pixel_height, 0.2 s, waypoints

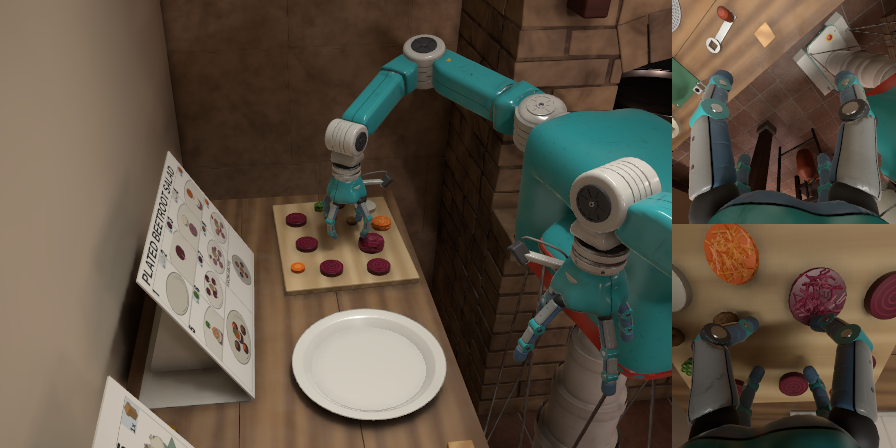R 26 781 1208, 1 100 0, -62 1 -79, 74, tips 0 -44 123, 45 0 124, 0 43 123, -43 0 123. L 298 558 595, 0 100 0, -24 0 97, 126, tips 0 73 123, 73 0 123, 0 -73 123, -73 0 123. Base. Camera 835, 0 54 84, 100 0 0

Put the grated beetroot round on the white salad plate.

R351220071500500500500t500500500i500500499m500500500r500500500 L574342277500500500500 B500500500
